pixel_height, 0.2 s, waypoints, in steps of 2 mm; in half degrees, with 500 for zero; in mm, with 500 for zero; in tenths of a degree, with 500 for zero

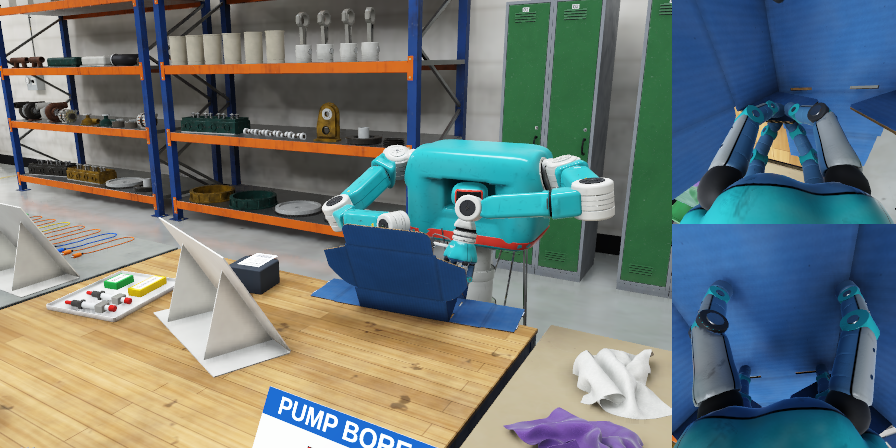R 149 641 1539, 1 100 -2, -98 0 -19, 126, tips 0 -71 123, 71 0 123, 0 72 123, -74 0 122. L 293 574 1430, -20 96 -19, -19 15 97, 5, tips 0 9 123, 7 0 123, 0 -9 123, -7 0 122. Base. Camera 1454, -1 26 96, 100 2 0

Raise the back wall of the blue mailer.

R392302400502503500500t500502501i501500500m500498501r512500504 L453290436502501499495t500485490i479499486m501524484r517499489 B500500500
